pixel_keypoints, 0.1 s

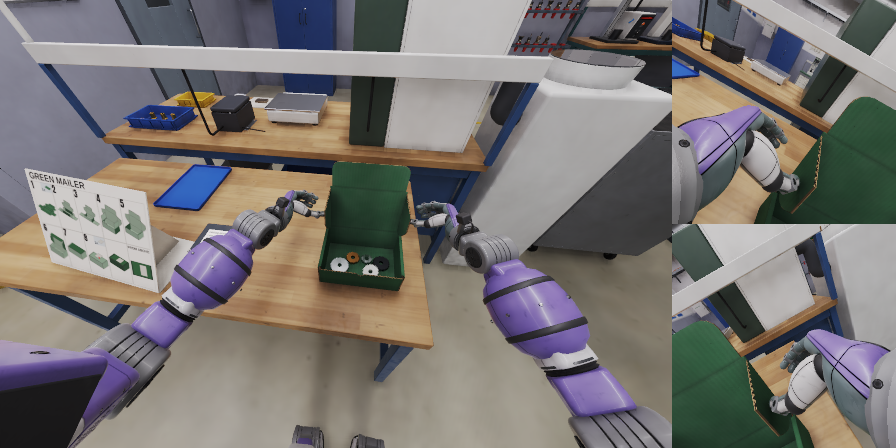R 228 -25 633, -68 -6 73, 62 -58 54, 47, tips 15 18 124, 21 78 125, 4 81 125, -12 83 122. L -54 -52 659, 80 9 59, 39 68 -63, 52, tips 15 -14 124, 21 -81 125, 4 -82 125, -13 -83 122. Base. Head 7 47. Camera 627, 0 -68 -73

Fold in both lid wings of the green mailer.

R624484509572496496582473508t501492500i500505500m500502500r500500500 L443460509486485496479459506t500503500i500499500m500499500r500500500 B500500500 E499500
